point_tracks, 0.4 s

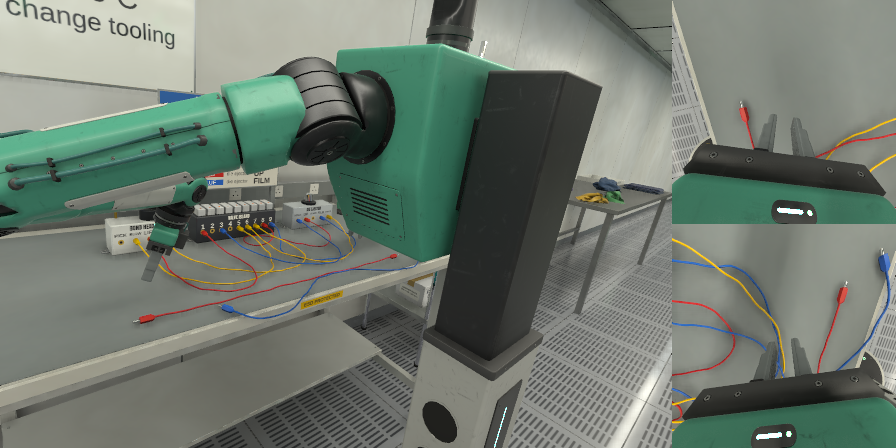R 64 29 1217, 3 81 58, 90 23 -37, 22. L -403 104 807, -43 88 18, -30 -33 90, 22. Base. Camera 457, 11 -95 -29
0: (354.9, 200.7, 1.147)
1: (348.9, 230.4, 1.225)
2: (360.7, 233.5, 1.210)
10: (168.0, 222.0, 0.785)
11: (149.8, 266.9, 0.826)
12: (146.8, 275.5, 0.788)
base: (0.000, 0.000, 0.000)

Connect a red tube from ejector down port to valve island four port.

0: (386.3, 206.8, 1.174)
1: (382.9, 236.2, 1.250)
2: (393.4, 240.0, 1.224)
10: (168.8, 236.4, 0.749)
11: (146.2, 286.3, 0.774)
12: (150.3, 295.4, 0.742)
